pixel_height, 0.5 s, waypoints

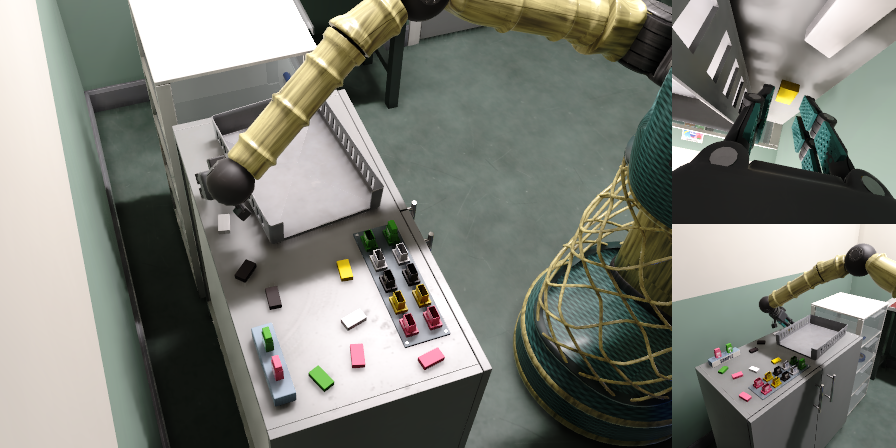R -231 1221 1099, -26 72 65, -93 0 -37, 36. Base. Camera 1264, 1 78 63, 100 -2 0

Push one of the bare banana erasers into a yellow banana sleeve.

R215184032500500500500 B500500500
